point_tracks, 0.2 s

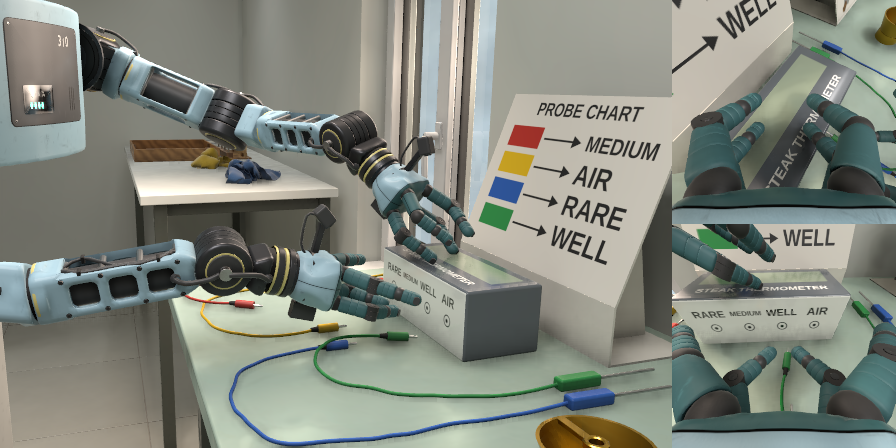R 67 89 845, 91 21 35, 31 20 -93, 112, tips 19 -92 115, 19 92 115, -19 16 131, -19 -17 131. L 155 24 914, 62 71 -34, -60 15 -78, 46, tips 19 31 131, 19 -31 131, -19 -31 131, -19 31 131. Base. Camera 326, 1 -98 -20
0: (300.5, 274.8, 0.803)
1: (369.1, 277.6, 0.906)
2: (408.1, 308.0, 0.783)
3: (0.019, -0.092, 0.115)
4: (0.019, 0.092, 0.115)
5: (-0.019, 0.016, 0.131)
6: (-0.019, -0.017, 0.131)
10: (390.5, 181.4, 0.954)
11: (434.9, 244.6, 0.888)
12: (457.0, 236.3, 0.939)
13: (0.019, 0.031, 0.131)
14: (0.019, -0.031, 0.131)
15: (-0.019, -0.031, 0.131)
16: (-0.019, 0.031, 0.131)
base: (0.000, 0.000, 0.000)

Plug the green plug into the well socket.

0: (304.0, 279.7, 0.816)
1: (378.1, 287.3, 0.909)
2: (406.9, 320.1, 0.782)
4: (0.019, 0.091, 0.115)
10: (390.7, 187.5, 0.956)
11: (434.5, 251.8, 0.891)
12: (456.6, 242.9, 0.943)
15: (-0.019, -0.034, 0.132)
16: (-0.019, 0.039, 0.133)
